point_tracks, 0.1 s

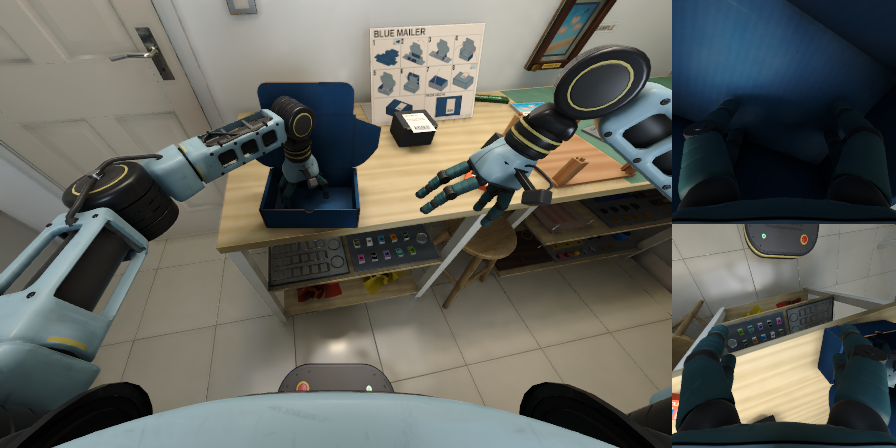R 224 -32 419, -29 57 77, -96 -17 -24, 112, tips 19 -66 131, 19 66 131, -19 66 131, -19 -66 131. L -86 -76 622, 0 61 79, -90 35 -27, 98, tips 19 58 133, 19 -56 133, -19 -57 133, -19 57 133. Base. Head 0 53. Camera 1267, 0 -60 -80
0: (512.3, 154.0, 0.327)
1: (482.5, 212.2, 0.435)
2: (424.2, 198.8, 0.403)
3: (0.019, -0.066, 0.131)
4: (0.019, 0.066, 0.131)
5: (-0.019, 0.066, 0.131)
6: (-0.019, -0.066, 0.131)
10: (298.3, 159.6, 0.527)
11: (283.6, 202.4, 0.607)
12: (323.4, 188.9, 0.638)
13: (0.019, 0.058, 0.133)
14: (0.019, -0.056, 0.133)
15: (-0.019, -0.057, 0.133)
16: (-0.019, 0.057, 0.133)
base: (0.000, 0.000, 0.000)
head: (0.000, 0.923)

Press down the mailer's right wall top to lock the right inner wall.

0: (553.4, 155.5, 0.305)
1: (528.1, 214.3, 0.406)
2: (459.5, 209.5, 0.394)
10: (298.3, 155.2, 0.534)
11: (281.7, 198.5, 0.611)
12: (323.4, 185.0, 0.646)
13: (0.019, 0.061, 0.132)
14: (0.019, -0.060, 0.132)
15: (-0.019, -0.059, 0.132)
16: (-0.019, 0.060, 0.132)
